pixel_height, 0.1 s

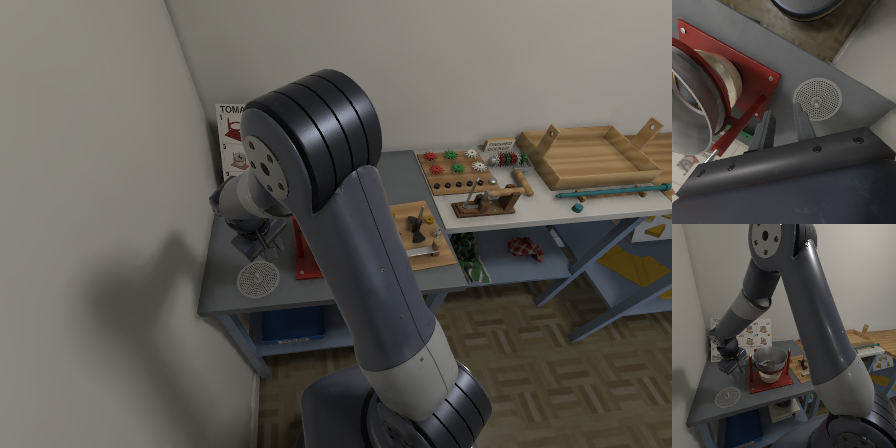R -149 630 424, 14 98 16, -64 21 -74, 28. Base. Head -12 51. Camera 777, 0 78 63, 100 0 0

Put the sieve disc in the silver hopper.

R256257111489517512500 B500500500 E501500
